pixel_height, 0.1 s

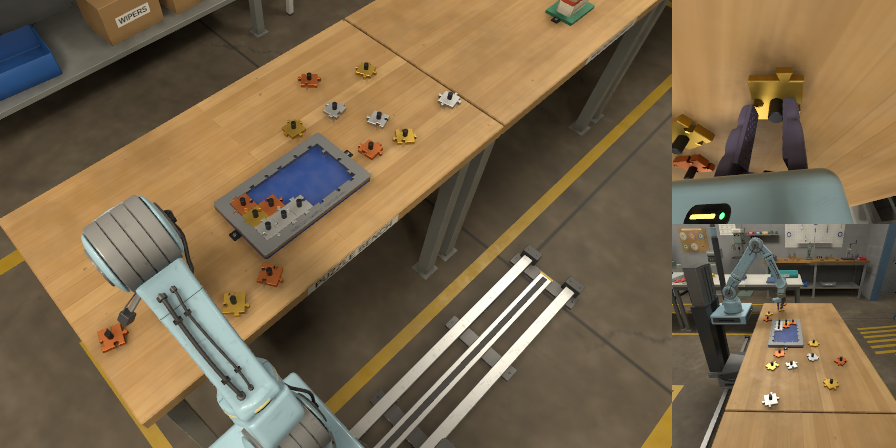R -355 1030 482, 1 100 0, -97 1 24, 26. Base. Camera 1060, 1 84 55, 100 -1 0

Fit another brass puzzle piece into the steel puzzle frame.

R167297028500500500474
